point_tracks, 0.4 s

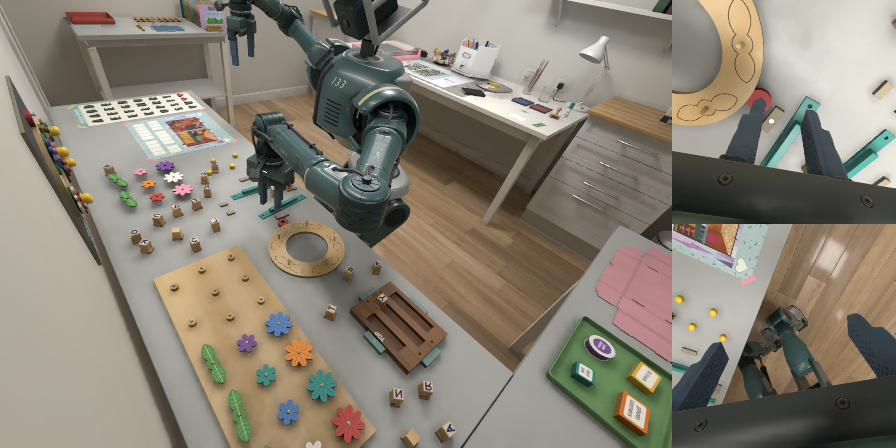R -315 -570 1051, -13 73 67, 22 -64 74, 110. L -173 -57 814, -13 75 65, -89 -38 26, 34. Base. Camera 598, 13 -74 -66
0: (239.8, 14.5, 0.971)
1: (233.9, 60.9, 1.003)
2: (250.7, 51.9, 1.099)
10: (269.6, 161.5, 0.736)
11: (261.4, 197.7, 0.821)
12: (278.3, 205.1, 0.807)
base: (0.000, 0.000, 0.000)

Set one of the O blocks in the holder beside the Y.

0: (239.9, 14.4, 0.971)
1: (233.9, 60.8, 1.003)
2: (250.7, 51.8, 1.099)
10: (281.3, 138.7, 0.834)
11: (275.2, 171.5, 0.926)
12: (285.1, 180.6, 0.899)
